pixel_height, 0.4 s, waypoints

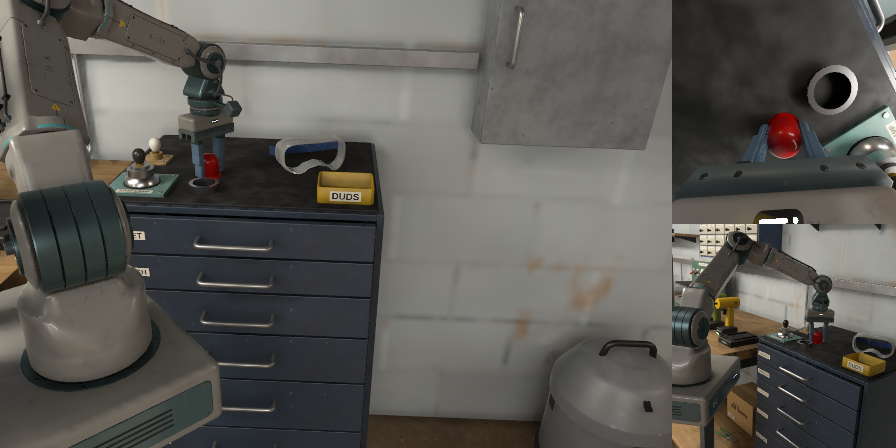R -256 408 1121, 0 100 0, -58 0 -82, 42. Base. Camera 425, 1 43 90, 100 -3 0

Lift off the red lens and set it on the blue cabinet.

R208167017500500500520 B500500500
